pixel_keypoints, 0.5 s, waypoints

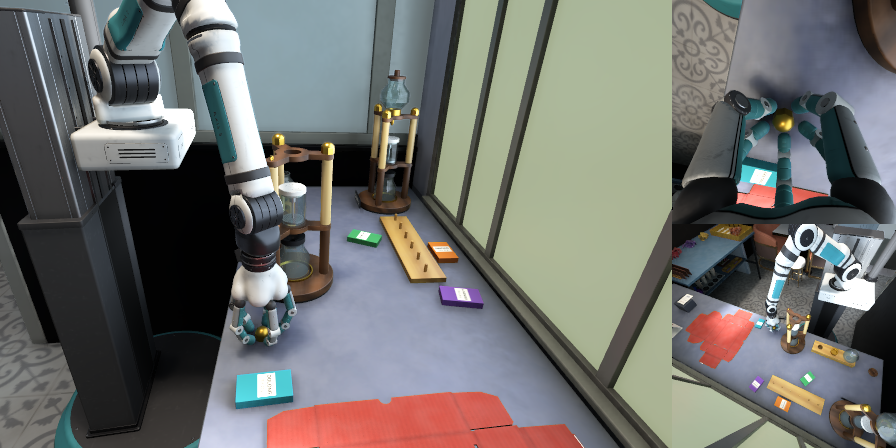R -142 205 745, -4 90 43, 92 20 -32, 39, tips 0 -28 146, 27 -9 146, 16 22 147, -16 22 146, -26 -9 147. Base. Camera 531, 4 -90 -43

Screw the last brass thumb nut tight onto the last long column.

R423580499415652499437663503t500505500i496501500m497496500r502497500l505502500 B500499500
